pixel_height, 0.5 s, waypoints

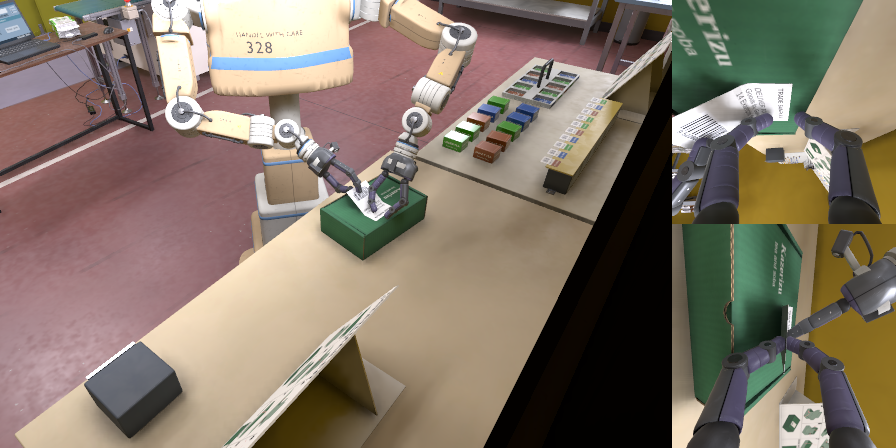R 49 716 1002, 77 46 -44, 35 -88 -31, 0, tips 0 -5 145, 0 7 146. L 113 735 940, -36 81 -46, 76 -3 -65, 24, tips 0 20 146, 0 -21 146. Base. Camera 831, 0 64 77, 100 1 0

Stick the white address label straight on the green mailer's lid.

R355190112523500522506t500493500i500506500 L380213082502500499502t500502501i500499502 B500501499
